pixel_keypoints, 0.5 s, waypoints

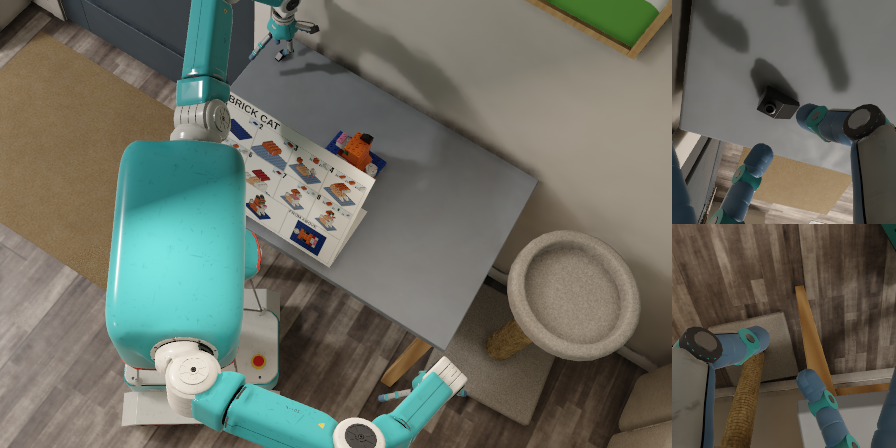R 199 400 1652, -11 39 91, -8 -92 38, 29, tips 0 -21 123, 96 0 109, 0 21 123, -96 0 108. L -154 -503 2020, -11 39 92, 54 79 -27, 26, tips 0 20 123, 96 0 108, 0 -20 123, -96 0 108. Base. Camera 1732, 11 -39 -92

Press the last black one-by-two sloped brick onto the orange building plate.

R596741500586774499583737501t500500500m500500500r500500500 L447194502450245501440224502t500500500i500500500m500501499r500500500 B500500500
